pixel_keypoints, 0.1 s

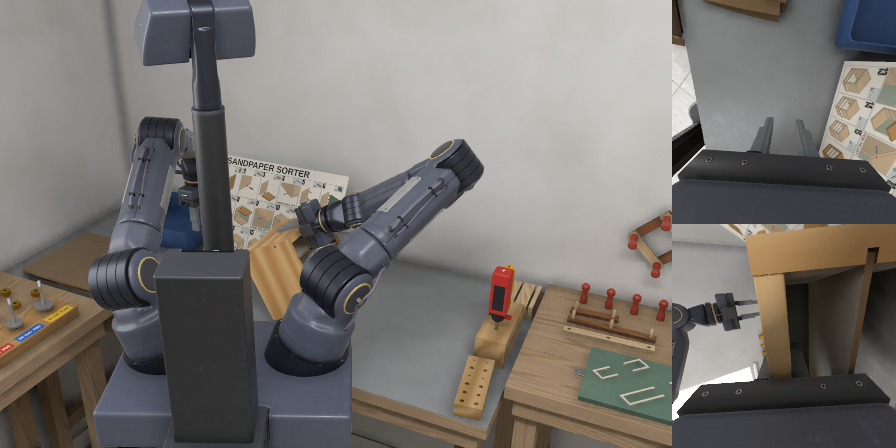R -129 23 1792, -80 25 55, 42 88 21, 15. L -371 -1 1946, 0 90 43, 42 -39 82, 30. Base. Camera 1019, 0 -90 -43

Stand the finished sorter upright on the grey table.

R498510498456508494457519493 L361438500370493500359503500 B500500500
